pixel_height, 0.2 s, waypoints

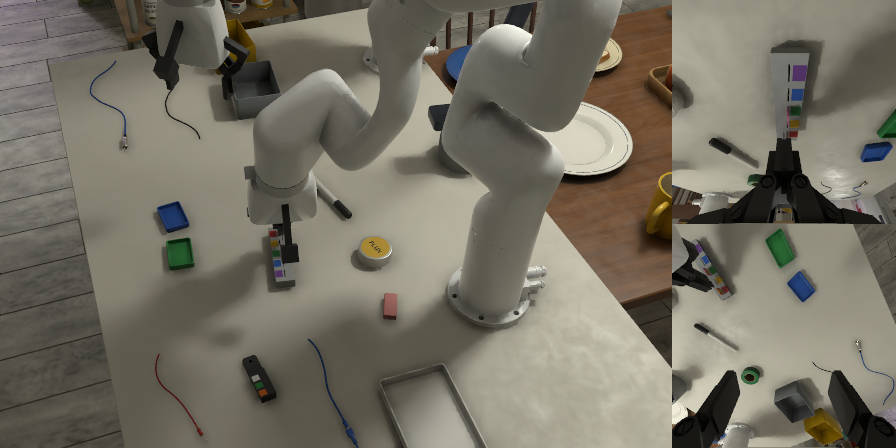R -201 713 1027, 2 100 -3, -95 3 30, 89. L -72 866 879, -5 94 34, -99 0 -16, 0. Camera 937, 1 70 71, 100 -2 0

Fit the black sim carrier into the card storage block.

R203097206502508481500 L280220071500500500501
